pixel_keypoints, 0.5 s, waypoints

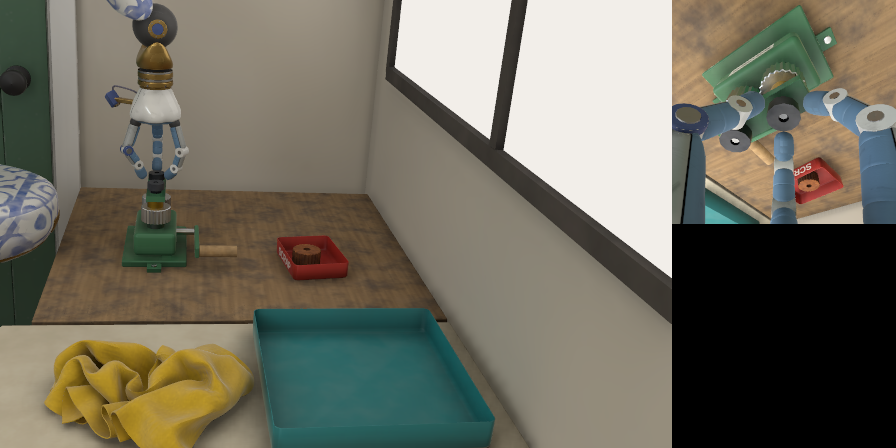R -322 -99 1448, -7 93 35, 78 -17 60, 36, tips 0 -26 147, 23 13 147, -22 13 147. Base. Camera 586, 8 -93 -35

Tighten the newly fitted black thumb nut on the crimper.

R320317500322424492319409507t500500500i500500500m500500500 B500500500
